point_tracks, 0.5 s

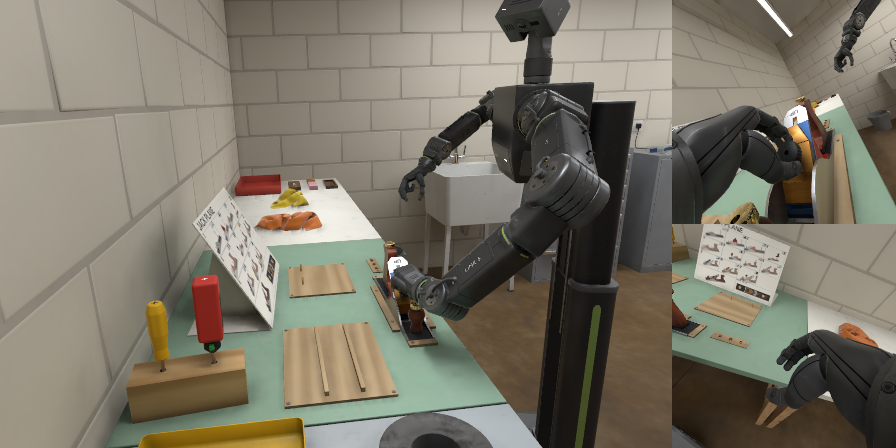R 264 -91 1525, 1 99 -11, -100 2 7, 32, tips 12 17 104, 20 62 105, 5 62 106, -8 34 56, -18 34 49. L 168 153 1054, -7 49 87, 46 79 -41, 27, tips 14 -19 104, 20 -57 105, 5 -58 105, -8 -34 49, -18 -34 44. Base. Camera 1357, -3 -96 -27
0: (410.9, 162.4, 1.538)
1: (419.6, 196.4, 1.523)
2: (404.2, 196.8, 1.526)
3: (0.012, 0.017, 0.104)
4: (0.020, 0.062, 0.105)
5: (0.005, 0.062, 0.106)
6: (-0.008, 0.034, 0.056)
7: (-0.018, 0.034, 0.049)
10: (417.3, 266.7, 0.950)
11: (410.8, 295.7, 1.044)
12: (400.5, 279.1, 1.064)
13: (0.014, -0.019, 0.104)
14: (0.020, -0.057, 0.105)
15: (0.005, -0.058, 0.105)
16: (-0.008, -0.034, 0.049)
17: (-0.018, -0.034, 0.044)
base: (0.000, 0.000, 0.000)

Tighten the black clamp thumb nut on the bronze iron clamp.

0: (410.7, 162.5, 1.539)
1: (419.5, 196.5, 1.523)
2: (404.0, 196.8, 1.526)
3: (0.012, 0.016, 0.104)
4: (0.020, 0.061, 0.105)
7: (-0.018, 0.033, 0.048)
10: (416.2, 267.8, 0.949)
11: (402.1, 293.5, 1.047)
12: (408.6, 283.1, 1.060)
13: (0.012, -0.032, 0.101)
14: (0.019, -0.052, 0.104)
15: (0.006, -0.052, 0.104)
16: (-0.008, -0.035, 0.048)
17: (-0.018, -0.035, 0.042)
